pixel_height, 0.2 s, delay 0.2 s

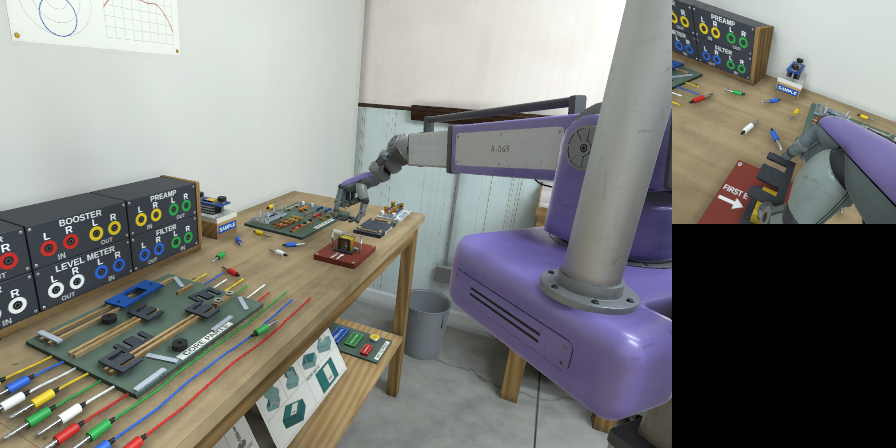R 45 354 1121, -17 93 -33, -88 1 48, 29, tips 16 13 122, 15 80 123, 7 32 70, -8 29 65, -17 31 57. Base. Camera 466, 2 32 95, 100 -5 0

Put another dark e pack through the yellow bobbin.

R353228061500495500484t500508499i500491500m500500500r500500499l500500500 B500500500
